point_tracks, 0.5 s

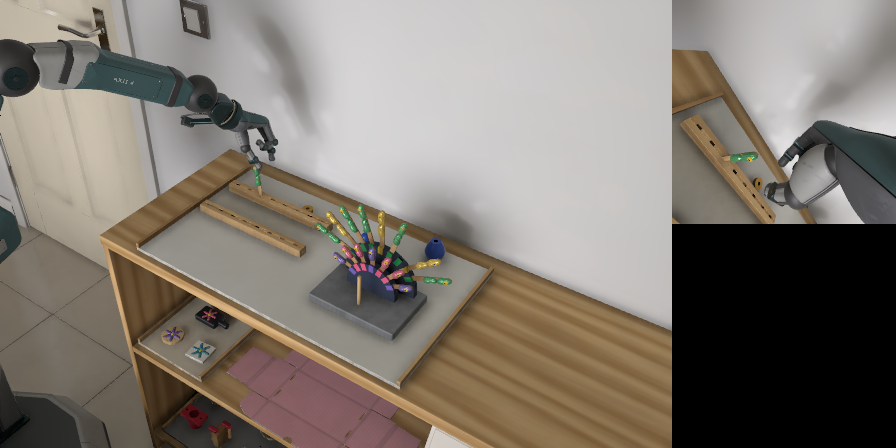R -160 -144 1687, 30 86 42, 59 -51 63, 15, tips 15 25 125, 15 68 126, 6 43 74. Base. Camera 1075, 0 -79 -62
0: (244.9, 109.4, 1.637)
1: (258.5, 162.4, 1.676)
2: (268.7, 155.2, 1.698)
3: (0.015, 0.025, 0.125)
4: (0.015, 0.068, 0.126)
5: (0.006, 0.043, 0.074)
base: (0.000, 0.000, 0.000)

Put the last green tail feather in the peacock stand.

0: (240.5, 116.1, 1.676)
1: (251.4, 167.9, 1.718)
2: (261.8, 160.8, 1.741)
